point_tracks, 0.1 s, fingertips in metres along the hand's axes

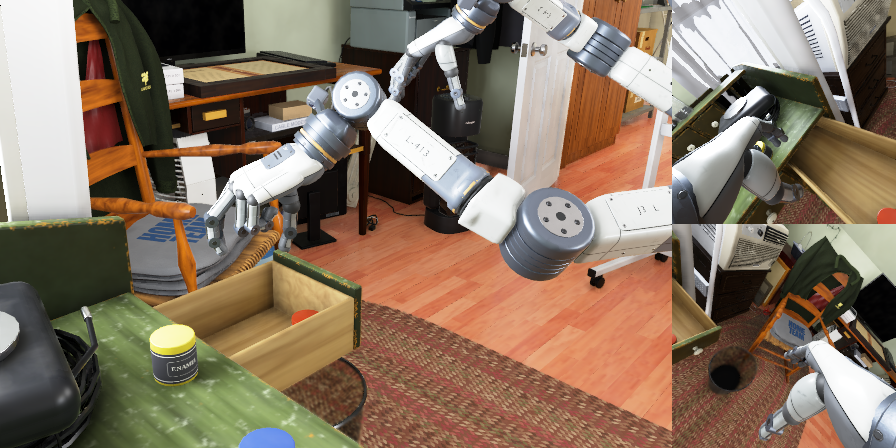R 153 -210 1096, -1 93 38, -87 -19 45, 96, tips 15 -12 123, 21 106 124, 4 106 125, -13 107 122, -28 104 102. L -105 22 825, -16 90 40, 93 1 36, 67, tips 15 -6 125, 24 -87 125, 6 -88 125, -10 -40 66, -22 -39 59. Camera 1217, 1 -93 -38
0: (430.0, 24.3, 1.051)
1: (458.5, 102.0, 1.070)
2: (394.1, 94.9, 1.122)
3 thumb: (0.015, -0.012, 0.123)
4 index: (0.021, 0.106, 0.124)
5 middle: (0.004, 0.106, 0.125)
6 ring: (-0.013, 0.107, 0.122)
7 little: (-0.028, 0.104, 0.102)
10: (263.7, 151.4, 0.776)
11: (285.3, 240.7, 0.840)
12: (218.2, 240.7, 0.809)
13 thumb: (0.015, -0.006, 0.125)
14 index: (0.024, -0.087, 0.125)
15 middle: (0.006, -0.088, 0.125)
16 ring: (-0.010, -0.040, 0.066)
17 little: (-0.022, -0.039, 0.059)

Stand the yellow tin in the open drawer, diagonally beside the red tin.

0: (430.0, 24.2, 1.051)
1: (458.5, 102.0, 1.070)
2: (394.1, 94.9, 1.122)
10: (242.4, 162.5, 0.733)
11: (260.4, 255.3, 0.800)
12: (190.1, 255.7, 0.760)
13 thumb: (0.015, -0.005, 0.125)
14 index: (0.024, -0.088, 0.125)
16 ring: (-0.010, -0.041, 0.066)
17 little: (-0.021, -0.039, 0.059)
